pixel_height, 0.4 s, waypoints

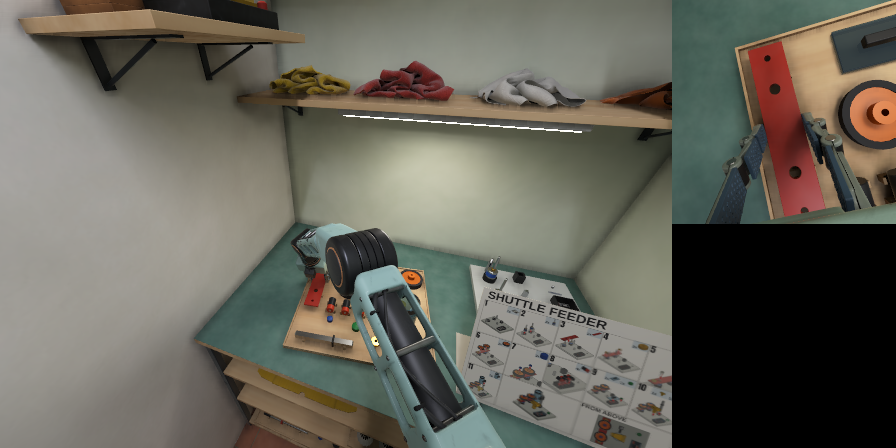R -65 704 674, 8 91 40, 98 0 -19, 51. Base. Camera 755, 0 56 83, 100 0 0

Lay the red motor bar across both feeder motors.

R326261130500501500490
